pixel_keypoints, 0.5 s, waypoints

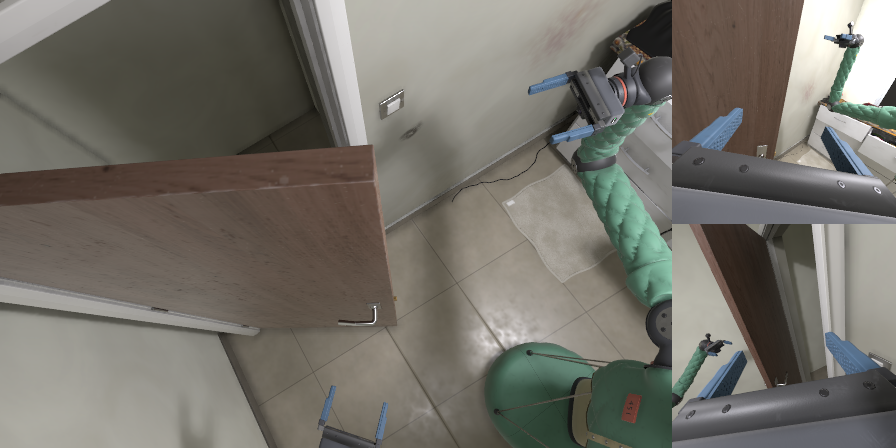R 423 -223 823, -95 26 14, -20 -92 35, 110. L 50 394 918, 28 -90 32, 96 24 -18, 110. Camera 2345, -15 -30 -94

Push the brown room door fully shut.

R769306500 L510825512541748533504732518
